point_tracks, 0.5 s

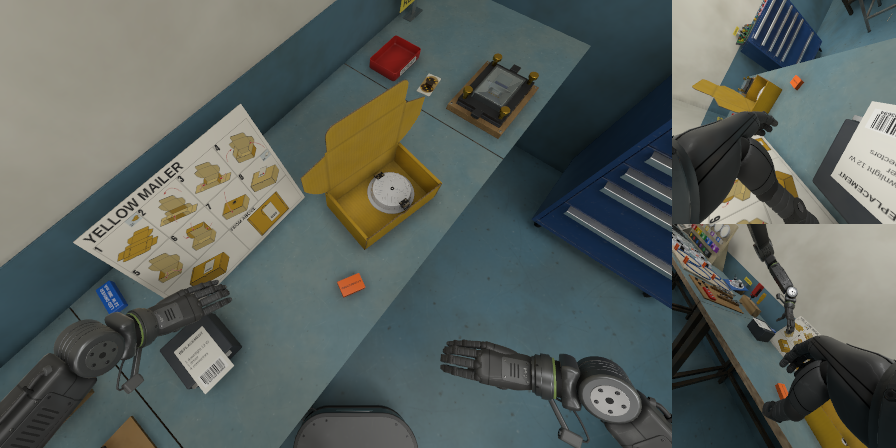R 224 261 571, -40 26 88, -89 -33 -31, 50, tips 12 8 104, 18 70 105, 3 71 105, -10 70 103, -23 73 92. L -281 183 651, -4 19 98, -88 45 -13, 81, tips 13 25 95, 18 -103 95, 3 -104 97, -10 -104 93, -24 -101 75. Base. Camera 800, -3 -38 -93
0: (519.5, 378.1, 0.466)
1: (473.3, 370.6, 0.582)
2: (443.8, 363.4, 0.560)
3: (0.012, 0.008, 0.104)
4: (0.018, 0.070, 0.105)
5: (0.003, 0.071, 0.105)
6: (-0.010, 0.070, 0.103)
7: (-0.023, 0.073, 0.092)
10: (172.0, 317.9, 0.534)
11: (175.8, 323.7, 0.645)
12: (221.4, 299.9, 0.658)
13: (0.013, 0.025, 0.095)
14: (0.018, -0.103, 0.095)
15: (0.003, -0.104, 0.097)
16: (-0.010, -0.104, 0.093)
17: (-0.024, -0.101, 0.075)
base: (0.000, 0.000, 0.000)

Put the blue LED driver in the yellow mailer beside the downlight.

0: (520.0, 377.9, 0.466)
1: (473.5, 370.5, 0.582)
2: (444.2, 363.4, 0.561)
6: (-0.010, 0.071, 0.103)
10: (172.4, 317.9, 0.534)
11: (176.0, 323.7, 0.645)
12: (221.7, 299.8, 0.658)
13: (0.013, 0.025, 0.094)
base: (-0.018, 0.041, -0.046)
